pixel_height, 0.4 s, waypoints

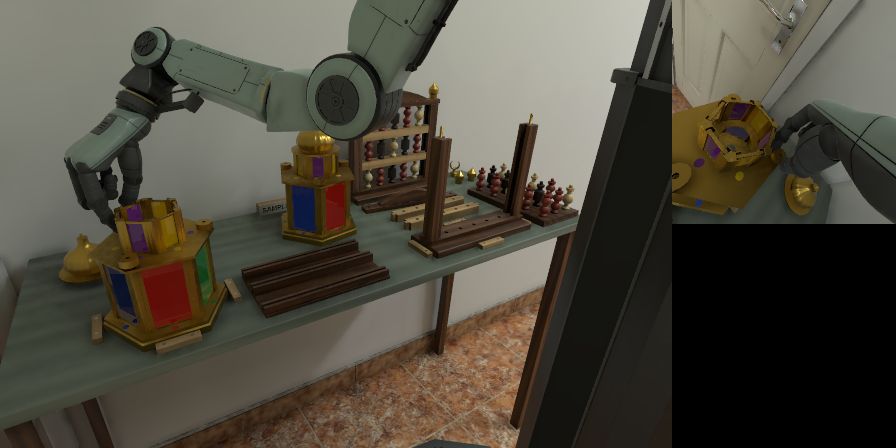R -346 268 589, -1 100 -1, -66 -2 -75, 0, tips 6 43 149, 35 68 150, 8 54 84, -13 50 75. Base. Camera 423, 0 43 90, 100 1 0

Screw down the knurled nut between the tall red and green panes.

R119216155t512503498i491496498m500500500r500500500 B500500500
